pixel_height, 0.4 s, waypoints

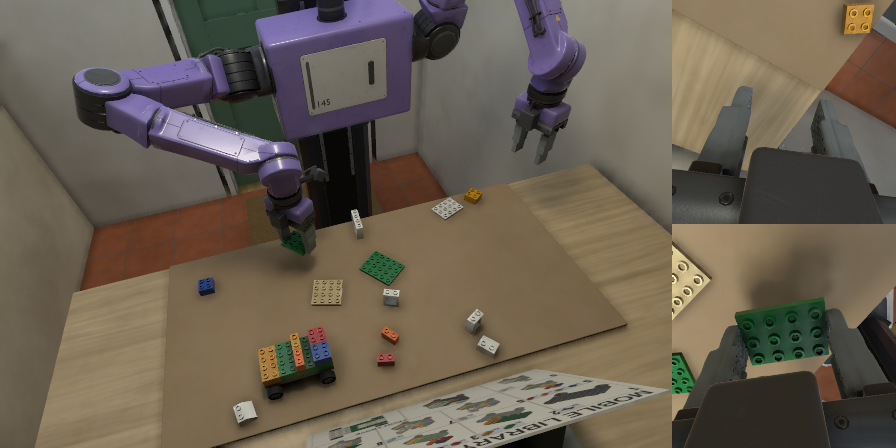R -153 674 618, 0 100 0, -82 1 57, 63. L 368 578 746, 0 100 0, -56 0 83, 48. Base. Camera 754, -7 71 70, 100 10 0

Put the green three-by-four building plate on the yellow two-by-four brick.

R280295106501549500490 L528150177 B500500500
